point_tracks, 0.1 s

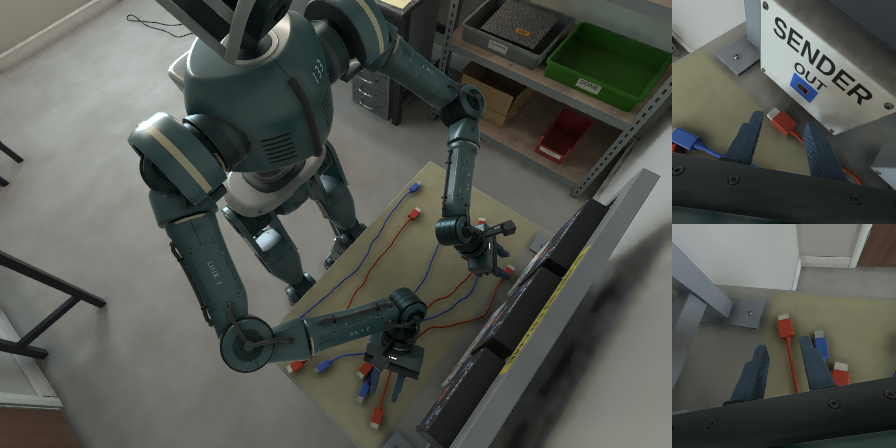R 103 352 802, -16 92 36, -93 -26 25, 35. L 408 98 924, 75 40 53, -16 88 -45, 45. Base. Camera 945, -8 -47 -88
0: (395.8, 344.0, 0.759)
1: (396.3, 394.7, 0.795)
2: (371.2, 385.2, 0.809)
10: (475.4, 245.2, 0.861)
11: (503.5, 276.2, 0.909)
12: (502.4, 251.2, 0.939)
base: (0.000, 0.000, 0.000)

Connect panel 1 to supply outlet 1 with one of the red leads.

0: (395.8, 344.0, 0.759)
1: (396.3, 394.7, 0.795)
2: (371.3, 385.2, 0.809)
10: (479.8, 253.8, 0.860)
11: (509.3, 279.9, 0.913)
12: (504.2, 254.7, 0.944)
